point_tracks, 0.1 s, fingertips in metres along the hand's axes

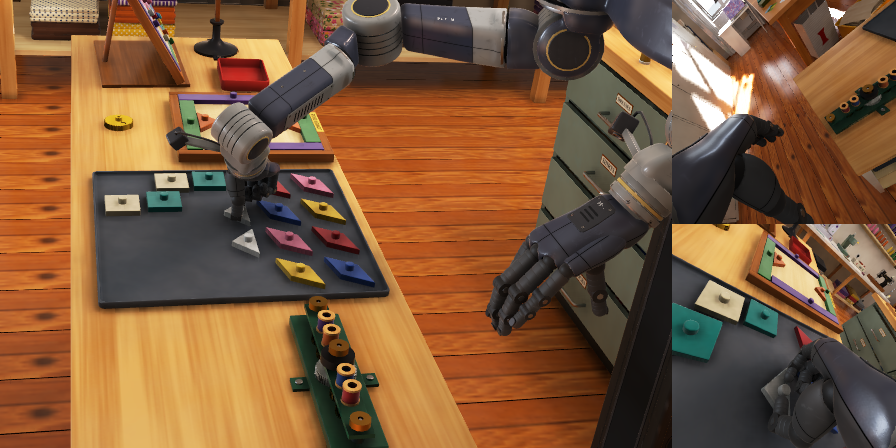R -155 -19 1675, -9 84 54, 11 -53 84, 9, tips 17 30 106, 17 64 108, 7 43 74, -10 40 66, -21 39 59. L 222 88 1070, -10 87 49, 97 -3 25, 96, tips 15 12 123, 21 -106 124, 4 -106 125, -13 -107 122, -28 -104 102. Base. Camera 827, 10 -87 -49
0: (242.9, 146.8, 1.610)
1: (238.0, 215.8, 1.663)
2: (241.4, 206.5, 1.687)
3 thumb: (0.017, 0.030, 0.106)
4 index: (0.017, 0.064, 0.108)
5 middle: (0.007, 0.043, 0.074)
6 ring: (-0.010, 0.040, 0.066)
7 little: (-0.021, 0.039, 0.059)
10: (572.4, 207.0, 1.011)
11: (598.4, 304.9, 1.084)
12: (496.2, 310.3, 1.055)
13 thumb: (0.015, 0.012, 0.123)
14 index: (0.021, -0.106, 0.124)
15 middle: (0.004, -0.106, 0.125)
16 ring: (-0.013, -0.107, 0.122)
17 little: (-0.028, -0.104, 0.102)
base: (0.000, 0.000, 0.000)

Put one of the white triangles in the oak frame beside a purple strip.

0: (243.0, 147.2, 1.610)
1: (238.1, 216.1, 1.663)
2: (241.5, 207.0, 1.687)
3 thumb: (0.017, 0.032, 0.106)
4 index: (0.018, 0.062, 0.108)
10: (572.5, 206.9, 1.011)
11: (598.4, 304.9, 1.084)
12: (496.2, 310.3, 1.055)
